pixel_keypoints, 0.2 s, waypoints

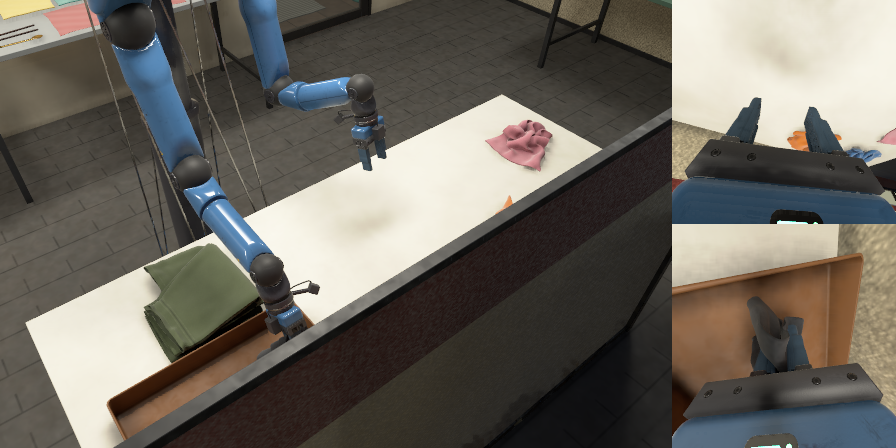R -87 305 1369, 31 90 31, 53 10 -84, 14. L 112 -185 1665, 21 81 55, 61 -55 57, 62. Base. Camera 1246, 0 -72 -69

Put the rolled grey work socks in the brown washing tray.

R445630515461691508466695512 L530348500 B500500500
